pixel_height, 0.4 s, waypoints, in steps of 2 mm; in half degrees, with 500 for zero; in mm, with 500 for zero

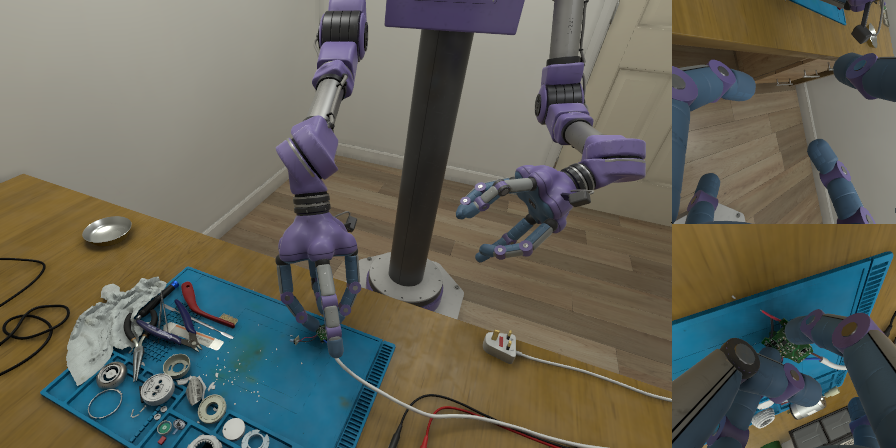R -9 515 441, 12 88 -47, 17 -48 -86, 65, tips 0 26 144, 17 -2 179, 0 110 179, -18 1 179. L 276 436 593, -87 47 -15, -41 -86 -31, 155, tips 0 65 179, 44 0 179, 0 -110 179, -45 0 179. Camera 1297, 1 59 81, 100 -2 0

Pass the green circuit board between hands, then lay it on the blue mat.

R323320387500500500499t500500500i485502491m500500500r516499491 L478225433501501499501t500501500i500500500r500500500
